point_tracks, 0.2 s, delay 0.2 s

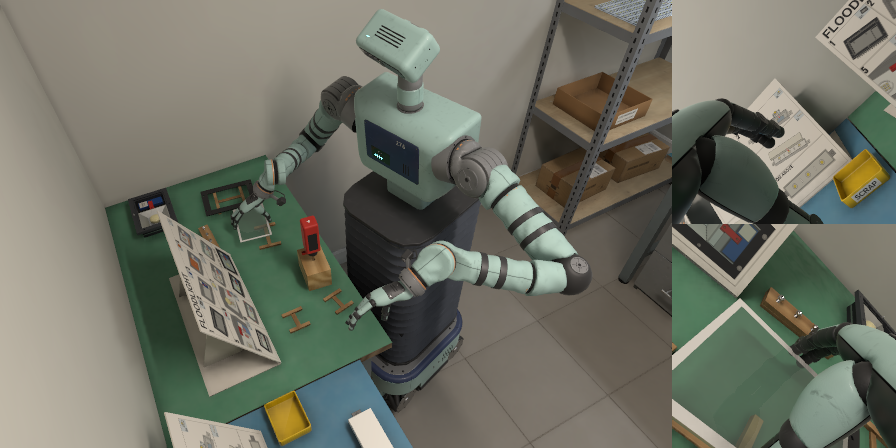R -266 -2 1600, 4 70 71, -96 21 -16, 81, tips 13 -14 101, 18 95 100, 3 95 103. L 70 210 1099, -36 79 50, 80 -1 60, 81, tips 13 10 103, 18 -89 104, 3 -89 105. Base. Camera 1165, -4 -70 -71
0: (245.5, 194.4, 1.514)
1: (267.1, 219.1, 1.608)
2: (235.9, 225.7, 1.592)
3: (0.013, -0.014, 0.101)
4: (0.018, 0.095, 0.100)
5: (0.003, 0.095, 0.103)
10: (390.0, 278.7, 1.039)
11: (384.0, 315.9, 1.130)
12: (349.2, 321.8, 1.069)
13: (0.013, 0.010, 0.103)
14: (0.018, -0.089, 0.104)
15: (0.003, -0.089, 0.105)
base: (0.000, 0.000, 0.000)

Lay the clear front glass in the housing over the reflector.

0: (217.8, 182.9, 1.523)
1: (240.8, 207.2, 1.619)
2: (209.6, 214.4, 1.601)
3: (0.013, -0.006, 0.103)
4: (0.018, 0.089, 0.102)
5: (0.004, 0.089, 0.104)
10: (389.8, 278.7, 1.040)
11: (384.0, 315.9, 1.130)
12: (349.1, 321.8, 1.069)
